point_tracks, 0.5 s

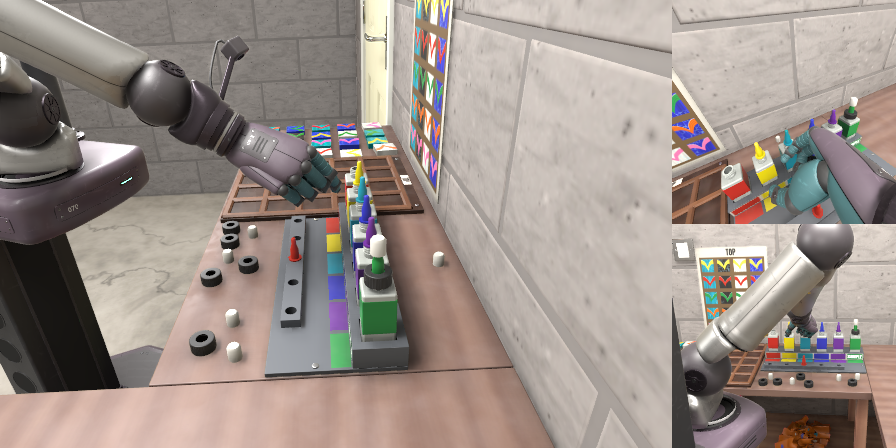R -23 -60 656, 47 38 79, 76 28 -59, 21, tips 15 22 125, 15 72 126, 6 43 74, -10 40 66, -22 40 59. Base. Camera 370, -4 -88 -47
0: (270.0, 136.4, 0.561)
1: (308.8, 177.9, 0.668)
2: (329.8, 184.3, 0.644)
3: (0.015, 0.022, 0.125)
4: (0.015, 0.072, 0.126)
5: (0.006, 0.043, 0.074)
6: (-0.010, 0.040, 0.066)
7: (-0.022, 0.040, 0.059)
base: (0.000, 0.000, 0.000)

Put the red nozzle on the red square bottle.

0: (274.6, 129.6, 0.556)
1: (288.8, 191.8, 0.656)
2: (314.3, 195.7, 0.640)
4: (0.015, 0.071, 0.126)
5: (0.006, 0.044, 0.074)
6: (-0.010, 0.040, 0.065)
7: (-0.021, 0.039, 0.060)
